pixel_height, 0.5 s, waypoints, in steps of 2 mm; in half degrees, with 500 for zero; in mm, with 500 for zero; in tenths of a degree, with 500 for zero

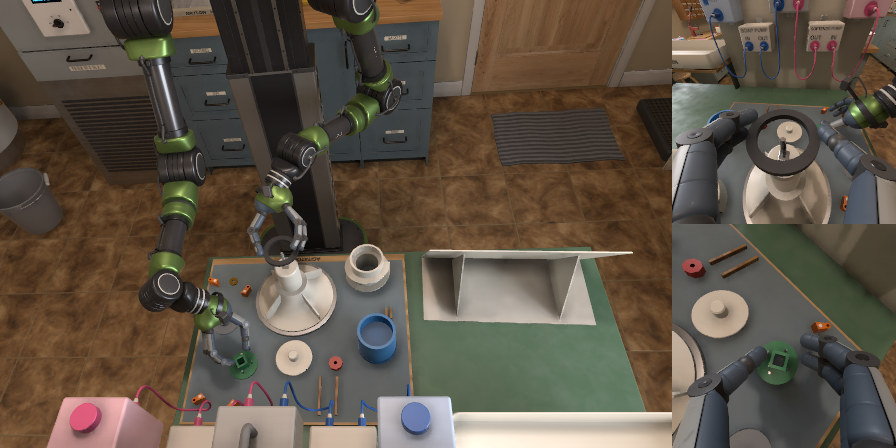R -337 1090 454, 36 76 -54, -64 -22 -74, 36, tips 0 -27 146, 12 26 146, -12 26 146. L -216 926 638, 10 38 -92, -99 12 -6, 71, tips 0 46 146, 12 -36 147, -12 -47 147. Base. Camera 1983, -7 80 60, 100 9 0

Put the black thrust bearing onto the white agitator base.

R235351447500500500499t500500499i500500500m500500500 L284264489501500501485t500494500i500500500m500509500 B500500500
